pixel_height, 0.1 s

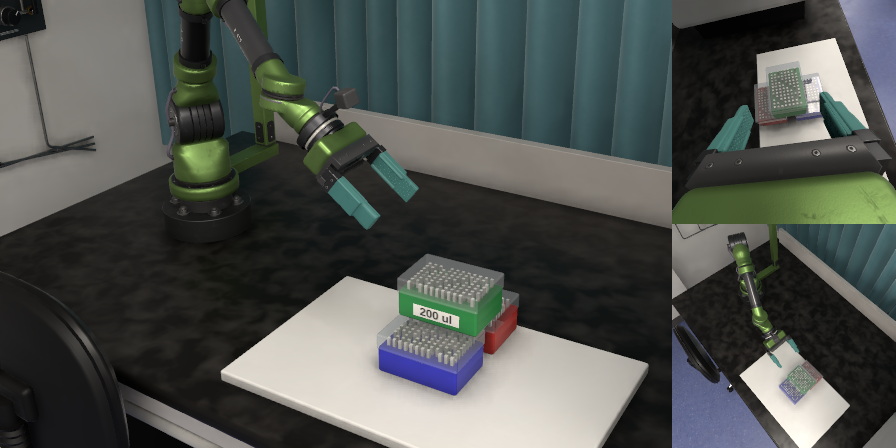R 49 504 1121, 65 61 -45, -57 0 -82, 94. Camera 729, -2 43 90, 100 4 0

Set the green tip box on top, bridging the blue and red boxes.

done
